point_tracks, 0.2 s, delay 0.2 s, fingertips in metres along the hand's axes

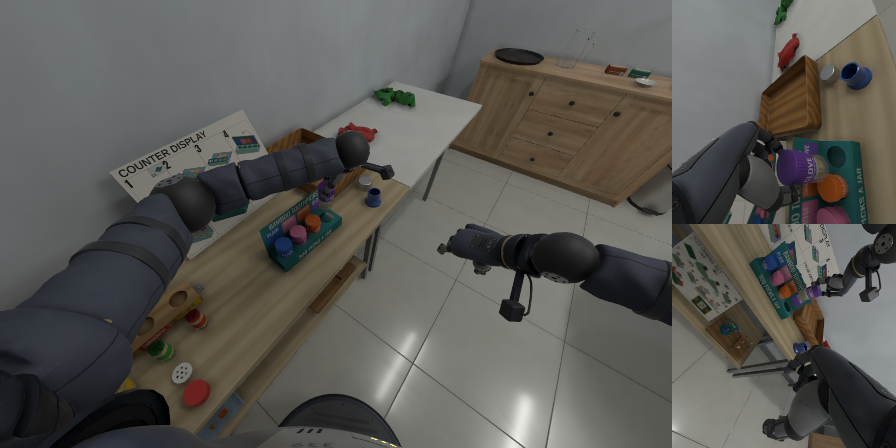R 284 84 577, 24 37 90, -79 -47 40, 47, tips 15 4 125, 15 89 126, 6 44 74, -10 40 66, -21 39 59. L -31 -102 698, -40 59 70, -4 75 -66, 26, tips 15 -18 124, 15 -73 125, 6 -45 63, -10 -43 56, -22 -42 51. Base. Camera 656, 0 -65 -76
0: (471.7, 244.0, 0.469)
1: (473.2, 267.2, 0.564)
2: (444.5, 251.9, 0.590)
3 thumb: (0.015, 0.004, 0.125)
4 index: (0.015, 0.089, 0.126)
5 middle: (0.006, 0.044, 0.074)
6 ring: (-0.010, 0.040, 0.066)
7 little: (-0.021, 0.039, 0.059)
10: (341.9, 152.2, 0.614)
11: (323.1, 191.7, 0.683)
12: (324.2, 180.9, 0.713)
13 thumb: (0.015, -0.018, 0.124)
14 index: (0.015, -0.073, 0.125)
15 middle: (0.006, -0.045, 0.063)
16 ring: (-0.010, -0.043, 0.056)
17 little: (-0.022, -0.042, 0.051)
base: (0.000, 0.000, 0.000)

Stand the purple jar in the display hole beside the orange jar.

0: (471.5, 244.1, 0.469)
1: (473.1, 267.3, 0.564)
2: (444.3, 251.9, 0.590)
7 little: (-0.021, 0.039, 0.060)
10: (340.7, 168.0, 0.677)
11: (323.9, 201.1, 0.751)
12: (324.3, 194.0, 0.771)
13 thumb: (0.015, -0.027, 0.123)
14 index: (0.016, -0.065, 0.124)
17 little: (-0.021, -0.042, 0.051)
